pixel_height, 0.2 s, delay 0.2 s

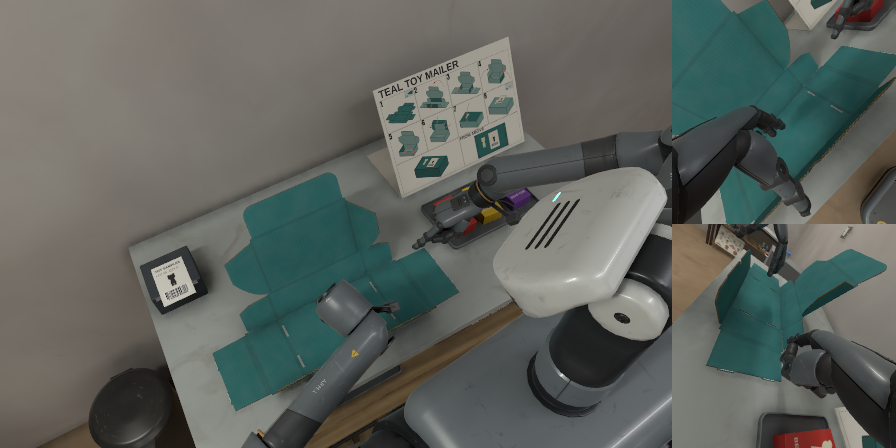R 195 1003 713, -6 100 0, -99 -6 -10, 0, tips 34 82 88, 31 124 114, 6 40 64, -13 38 59. L -46 964 468, 4 98 -22, 27 -22 -94, 96, tips 17 13 122, 29 -107 123, 6 -107 124, -18 -107 121. Base. Camera 1074, -5 79 61, 100 7 0

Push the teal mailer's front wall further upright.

R445239071t500500500i500504497m500500500r500499500 L352337066485479496500t500500500i500499500m500500500r500500500 B500500500
